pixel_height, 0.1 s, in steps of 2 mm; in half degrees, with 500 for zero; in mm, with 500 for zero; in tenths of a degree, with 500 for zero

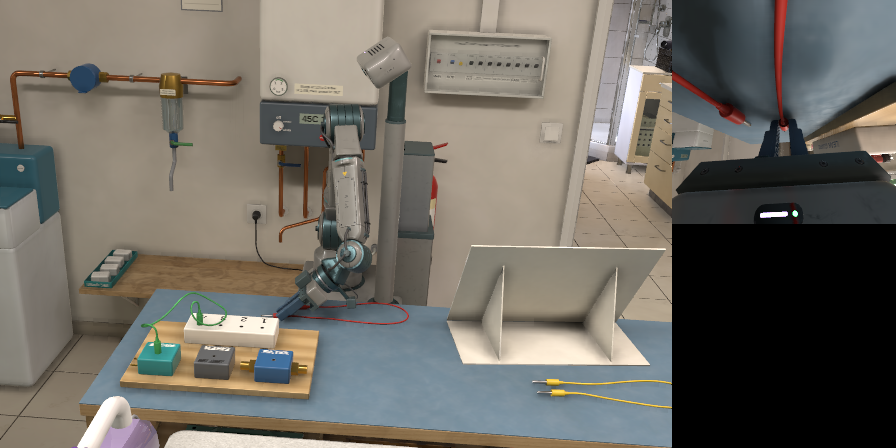R -98 829 1530, -74 67 -5, 6 0 -100, 13. Base. Camera 1705, 1 36 93, 100 -4 0

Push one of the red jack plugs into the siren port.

R281310441500500500487 B500500500
